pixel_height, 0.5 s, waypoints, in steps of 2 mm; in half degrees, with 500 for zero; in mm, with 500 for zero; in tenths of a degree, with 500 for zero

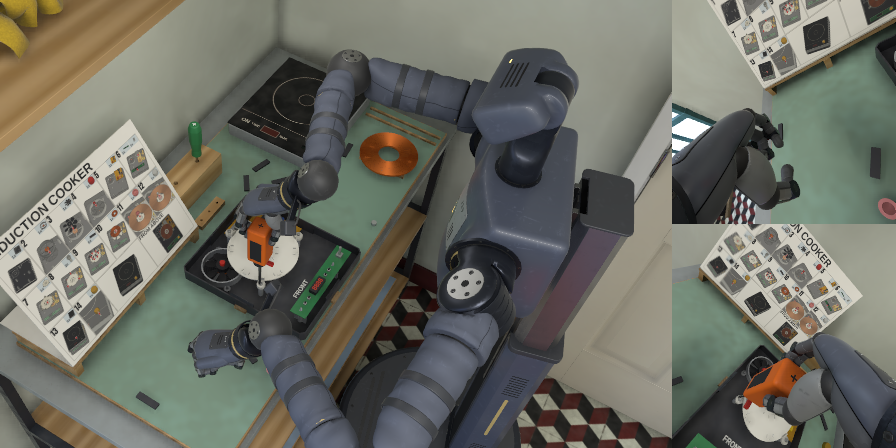R -54 1180 881, 0 100 1, -95 0 31, 35, tips 21 20 124, 22 71 125, 6 70 125, -10 43 56, -22 42 51. L -119 1291 651, 0 100 0, 98 0 -19, 14, tips 18 -26 107, 17 -67 108, 6 -44 74, -10 -40 66, -21 -39 59. Base. Camera 2253, 7 79 61, 100 -8 0

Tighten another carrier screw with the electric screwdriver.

R259232538499492500485t497540485i498478494m500483493r500500500l501499501 L217362481500499500501t500500500i500500500m500500500l500500500 B500500500
